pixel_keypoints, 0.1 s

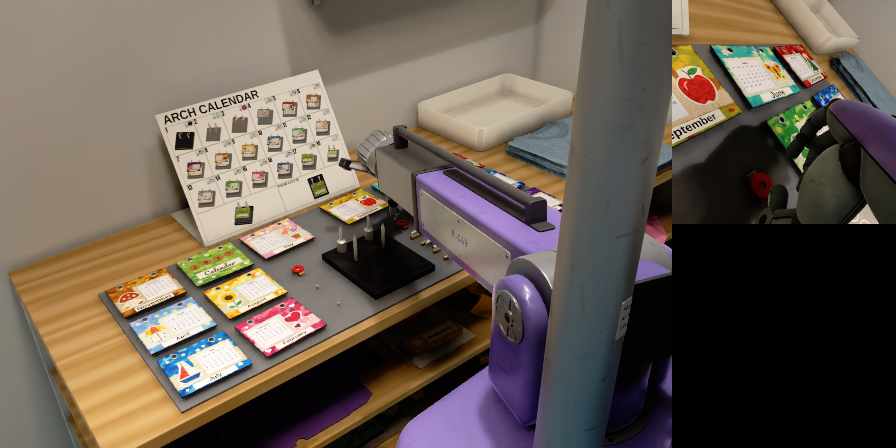R 144 -27 1479, 9 84 54, 54 -50 68, 13, tips 17 25 104, 18 70 105, 6 37 87, -9 31 78, -18 32 70. Base. Camera 785, -6 -86 -51

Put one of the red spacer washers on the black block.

R563417506560495504570483506t500500500i500501500m500500501r500500498l500500501 B500500500
